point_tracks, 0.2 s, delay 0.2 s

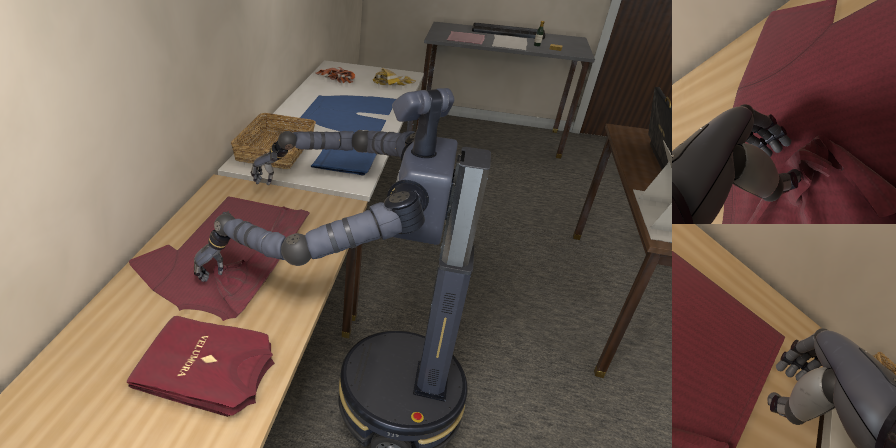R -302 -176 2247, -3 83 56, -96 -18 21, 29, tips 15 24 124, 21 69 125, 4 69 125, -13 70 122, -28 71 109. L -429 170 1896, 17 81 56, 98 -16 -6, 32, tips 15 -23 124, 21 -70 125, 4 -70 125, -13 -70 122, -28 -72 109. Base. Camera 1254, 4 -83 -56
0: (260.8, 154.2, 2.180)
1: (267.6, 181.3, 2.242)
2: (256.4, 179.4, 2.252)
3: (0.015, 0.024, 0.124)
4: (0.021, 0.069, 0.125)
5: (0.004, 0.069, 0.125)
6: (-0.013, 0.070, 0.122)
7: (-0.028, 0.071, 0.109)
10: (201.5, 244.5, 1.829)
11: (219.3, 270.5, 1.895)
12: (204.9, 272.9, 1.898)
13: (0.015, -0.023, 0.124)
14: (0.021, -0.070, 0.125)
15: (0.004, -0.070, 0.125)
16: (-0.013, -0.070, 0.122)
17: (-0.028, -0.072, 0.109)
base: (0.000, 0.000, 0.000)

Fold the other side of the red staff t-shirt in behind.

6: (-0.013, 0.069, 0.122)
10: (200.7, 242.2, 1.830)
11: (214.5, 269.8, 1.895)
12: (200.1, 270.2, 1.898)
13: (0.015, -0.024, 0.124)
16: (-0.012, -0.069, 0.122)
